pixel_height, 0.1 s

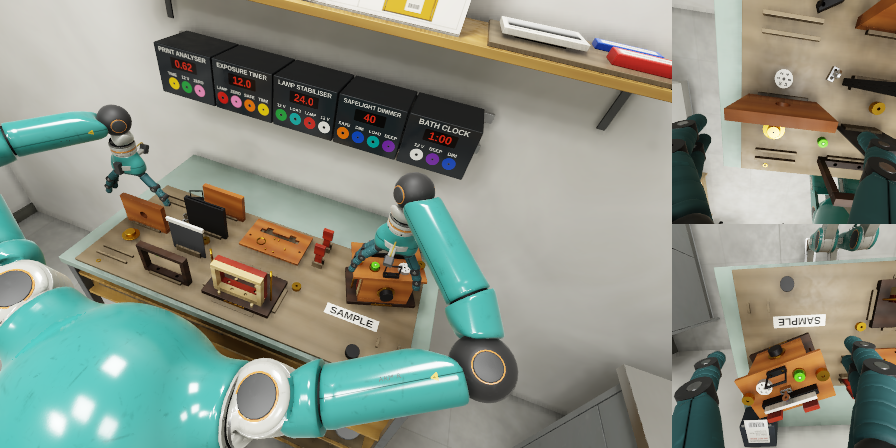R 190 597 493, 0 100 0, -95 0 33, 126, tips 0 -75 146, 12 74 147, -12 74 147. L -478 691 780, 0 100 0, 97 0 -25, 126, tips 0 87 137, 12 -87 139, -12 -87 139. Base. Camera 823, 9 68 73, 99 -13 0

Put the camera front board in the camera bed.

R384273226 L139198119t500500500i500500500m500500500
